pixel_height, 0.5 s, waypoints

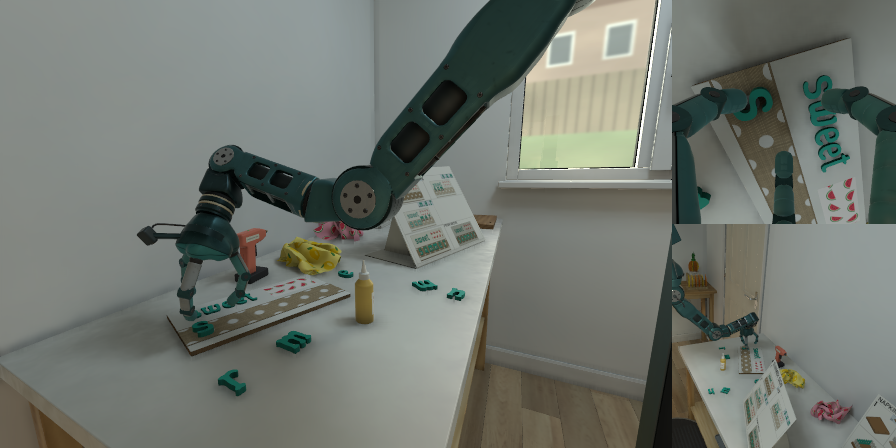R -242 232 535, -20 98 9, 11 -6 99, 73, tips 0 -44 152, 39 22 151, -39 23 152. Base. Camera 287, -1 19 98, 100 3 0

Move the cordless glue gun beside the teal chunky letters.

R226273078530496561503t500499500i501501501m500500500 B500500500
